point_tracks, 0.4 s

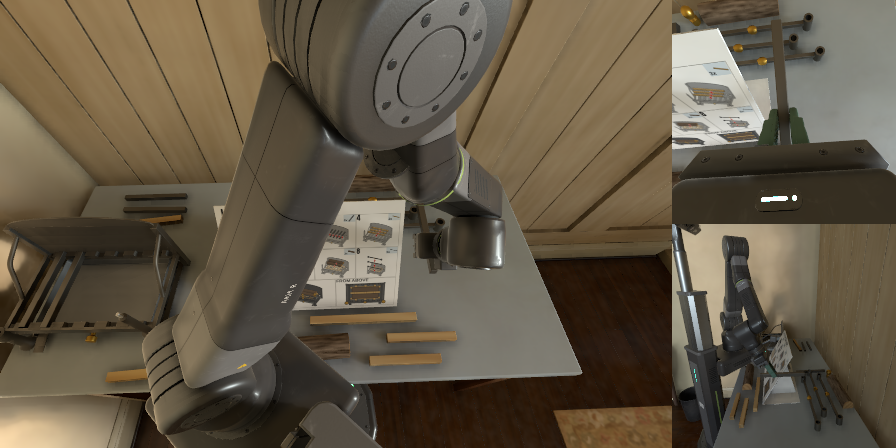R 205 48 687, -1 8 100, 100 -1 1, 15. Base. Camera 809, 0 -55 -83
0: (448.7, 244.5, 0.567)
1: (420.6, 245.0, 0.686)
2: (436.2, 244.9, 0.687)
base: (0.000, 0.000, 0.000)

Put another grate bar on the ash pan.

0: (450.1, 216.0, 0.495)
1: (422.1, 221.7, 0.614)
2: (432.2, 221.6, 0.614)
